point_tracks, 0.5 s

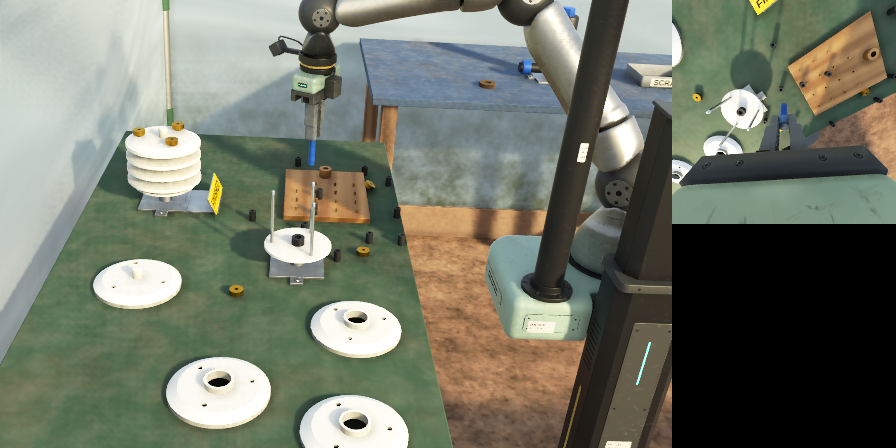R -42 -175 1503, -7 88 47, 43 -40 81, 12. Base. Camera 774, 6 -88 -47
0: (316.1, 69.1, 1.447)
1: (308.7, 133.3, 1.490)
2: (316.4, 127.9, 1.517)
base: (0.000, 0.000, 0.000)

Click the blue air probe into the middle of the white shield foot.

0: (304.6, 90.4, 1.339)
1: (301.2, 158.1, 1.387)
2: (302.5, 153.6, 1.405)
